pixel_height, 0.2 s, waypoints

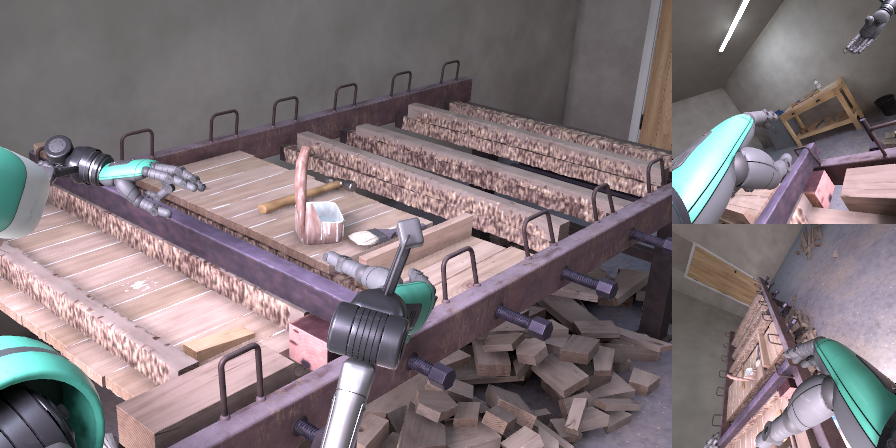R 60 449 930, -40 6 92, 86 38 35, 96, tips 15 -12 123, 21 106 124, 4 106 125, -13 107 122, -28 104 102. L -278 576 1391, 63 74 -23, -73 66 15, 60, tips 18 -53 119, 24 -127 113, 4 -128 120, -9 -32 71, -18 -30 80. Camera 869, 1 39 92, 100 -3 0

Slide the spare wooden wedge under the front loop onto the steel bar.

R374269420 L170222276515511507499t500500500i500500500m500500500r500500500l502500496
